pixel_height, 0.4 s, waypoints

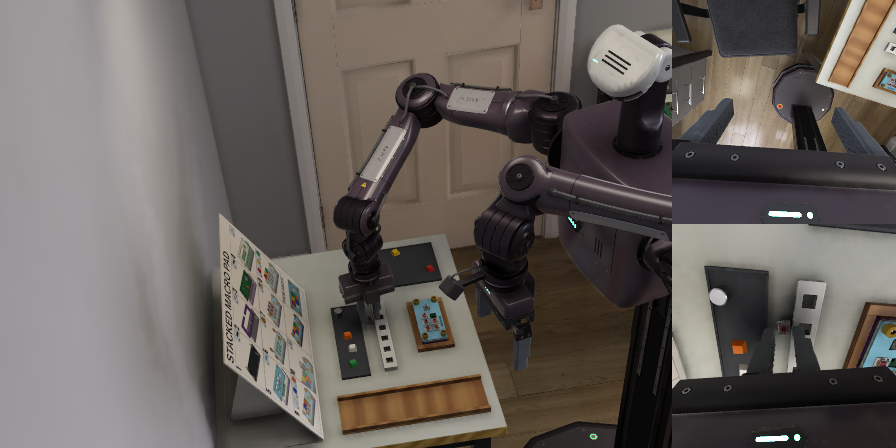R -66 1502 1451, 0 100 0, 96 0 28, 20. L 154 1090 992, 0 100 0, -33 0 94, 110. Base. Camera 1532, -6 65 76, 100 9 0

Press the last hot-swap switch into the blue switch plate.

R369314027500501500480 L500334442500500500500 B500500500
